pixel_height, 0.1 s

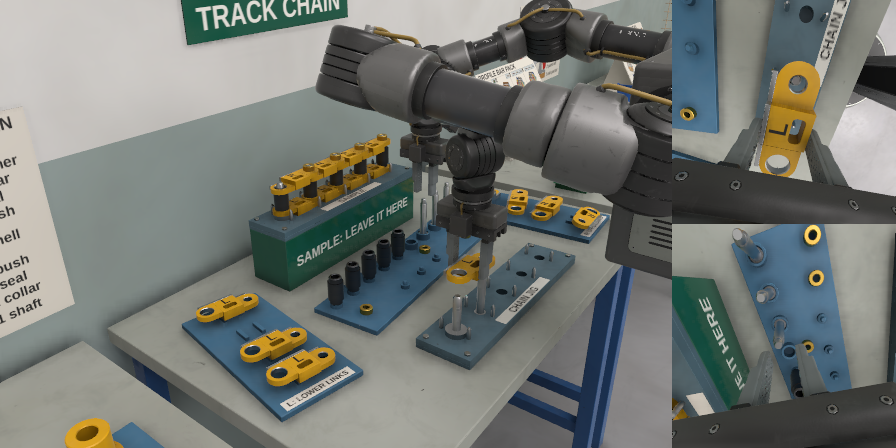R 185 522 1310, 0 100 -1, 76 0 -65, 28. L 211 525 934, 0 100 0, 76 0 -65, 50. Base. Camera 667, -2 42 91, 100 4 0

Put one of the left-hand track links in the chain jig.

R423187143501500500500 L468265144500500500490 B500500500
